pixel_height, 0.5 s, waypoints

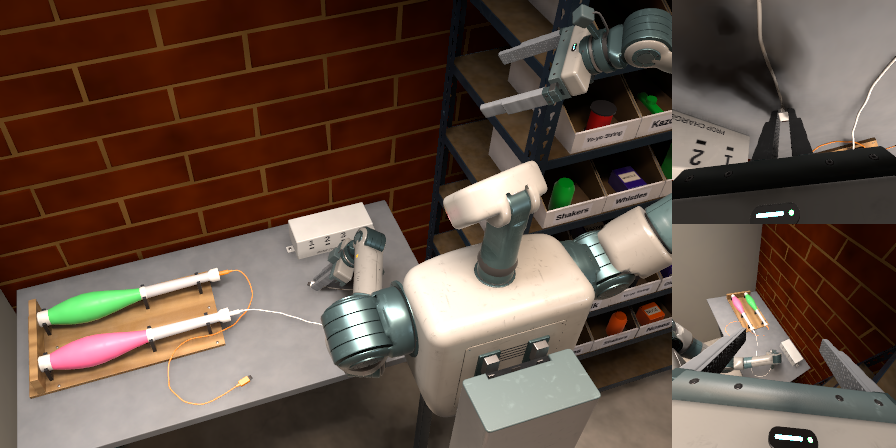R 273 731 1032, -73 56 38, 35 -16 92, 128. L -90 1583 1262, -57 81 13, -21 0 -98, 16. Base. Camera 1600, -2 73 69, 100 2 0

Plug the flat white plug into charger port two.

R497081868 L318268075500516500484 B500500500
